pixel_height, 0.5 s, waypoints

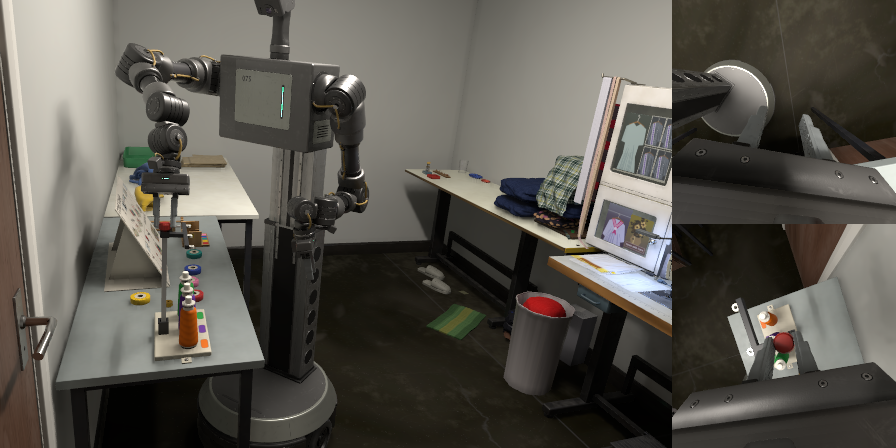R -387 431 1208, 8 91 -40, -98 -1 -21, 27. L -21 656 1486, 21 98 -2, -7 0 -100, 46. Base. Camera 750, 3 31 95, 100 -9 0

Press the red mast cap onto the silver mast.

R161219326502515500491 L310272094500500500500 B500500500
